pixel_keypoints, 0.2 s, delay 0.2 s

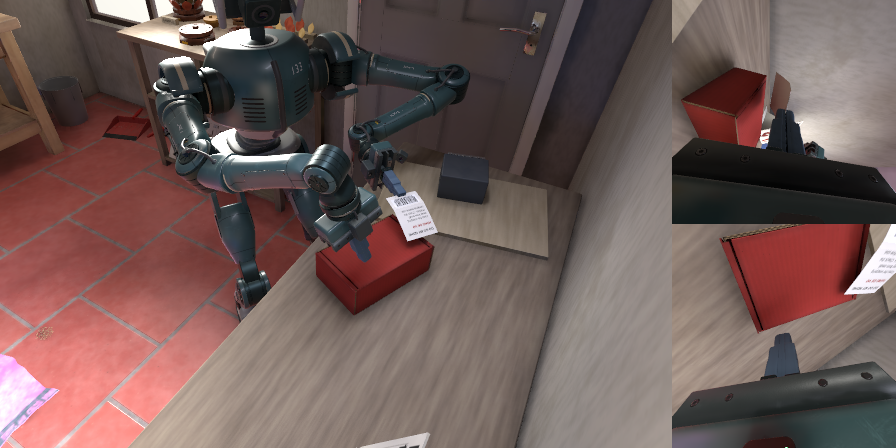R 52 56 834, 32 68 66, 75 -61 27, 0. L 144 -70 1001, 39 71 -59, 7 -67 -74, 0. Base. Camera 742, 2 -75 -66

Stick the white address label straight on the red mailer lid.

R507476500522549499531537501 L512421455541468460539477461 B500500500
